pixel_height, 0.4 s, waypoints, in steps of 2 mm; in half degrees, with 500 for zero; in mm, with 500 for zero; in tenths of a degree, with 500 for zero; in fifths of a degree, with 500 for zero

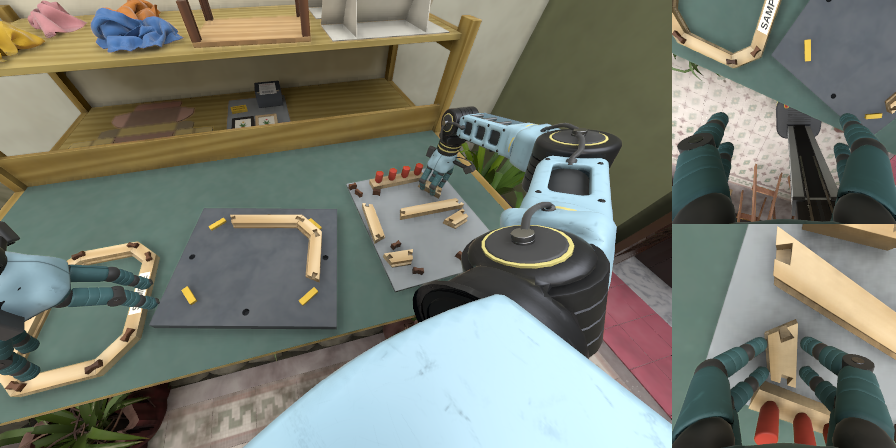R 317 538 584, 0 100 0, -72 0 -69, 34, tips 19 -25 131, 19 25 131, -19 25 131, -19 -25 131. L -322 325 91, 0 100 0, 78 0 62, 112, tips 19 66 131, 19 -66 131, -19 -66 131, -19 66 131. Base. Head -39 52. Camera 1431, 0 79 62, 100 0 0

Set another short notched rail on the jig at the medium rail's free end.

R431185446500500500491t500504500i500495500m500495500r500504500 L089322553500500500500 B500500500
